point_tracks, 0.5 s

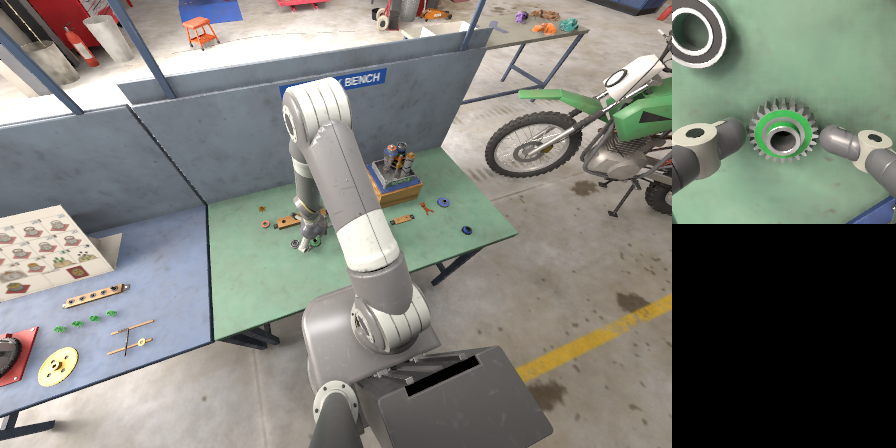R -92 77 996, 0 54 84, 54 -71 45, 53, tips 0 -39 163, 30 125 157, 0 37 164, -30 125 156. Base. Head -19 58. Camera 892, 0 -54 -84
0: (311.9, 225.9, 0.895)
1: (309.5, 246.4, 0.980)
2: (319.0, 234.3, 1.012)
3: (0.000, -0.039, 0.163)
4: (0.030, 0.125, 0.157)
5: (0.000, 0.037, 0.164)
6: (-0.030, 0.125, 0.156)
base: (0.000, 0.000, 0.000)
head: (-0.332, 1.005)

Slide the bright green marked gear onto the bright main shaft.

0: (312.5, 227.5, 0.905)
1: (310.8, 246.5, 0.993)
2: (318.7, 236.3, 1.020)
3: (0.000, -0.035, 0.157)
5: (0.000, 0.031, 0.159)
6: (-0.030, 0.126, 0.156)
head: (-0.330, 1.005)
